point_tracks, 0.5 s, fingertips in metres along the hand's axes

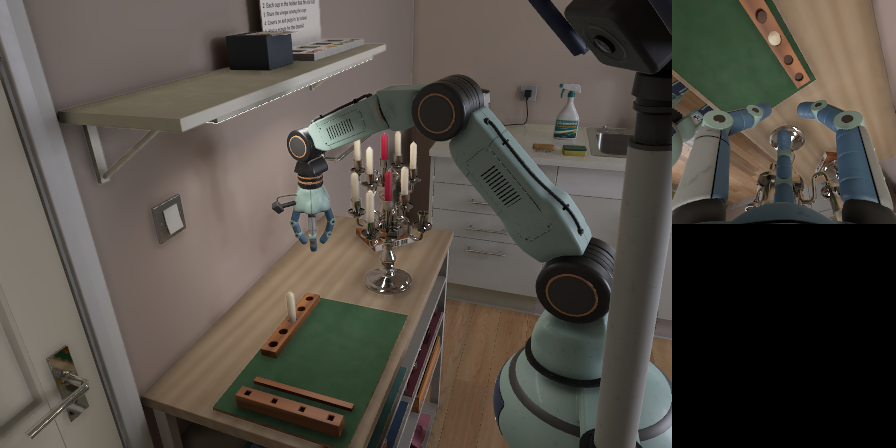R -55 42 1199, 3 90 44, -4 -44 90, 35, tips 0 -25 147, 22 13 146, -22 13 146. Base. Camera 775, -4 -90 -43
0: (310.3, 195.3, 1.146)
1: (312.6, 245.3, 1.174)
2: (312.7, 234.9, 1.223)
3 thumb: (0.000, -0.025, 0.147)
4 index: (0.022, 0.013, 0.146)
5 middle: (-0.022, 0.013, 0.146)
base: (0.000, 0.000, 0.000)

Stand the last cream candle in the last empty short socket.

0: (284.8, 232.0, 1.132)
1: (288.5, 281.9, 1.159)
2: (289.6, 270.1, 1.208)
5 middle: (-0.021, 0.013, 0.146)
